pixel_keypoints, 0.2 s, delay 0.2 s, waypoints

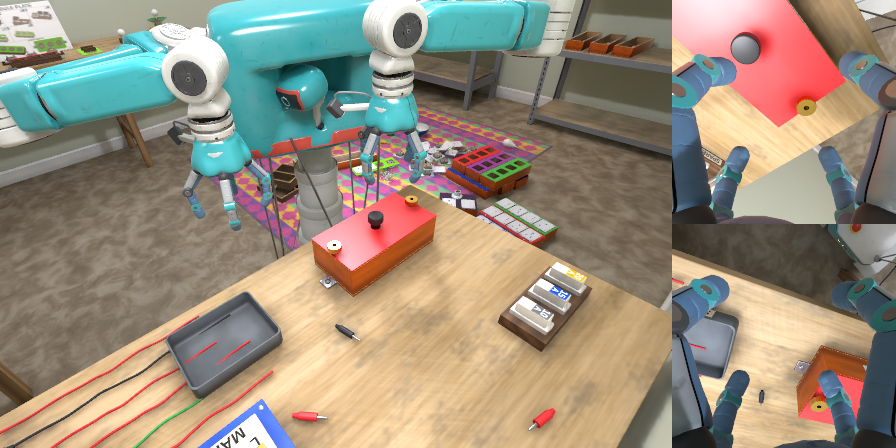R -167 -31 598, 4 77 63, 97 -19 17, 89, tips 0 -54 123, 49 0 123, 0 49 123, -49 0 123. L 93 -99 624, 7 78 62, -69 -41 60, 89, tips 0 54 124, 49 0 123, 0 -49 123, -49 0 123. Base. Camera 481, -6 -78 -62

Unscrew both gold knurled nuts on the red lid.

R453394482438500489487488476t500513500i482500500m500482500r518500500 L569328547564409538566445547t500487500i482500500m500518500r518500500
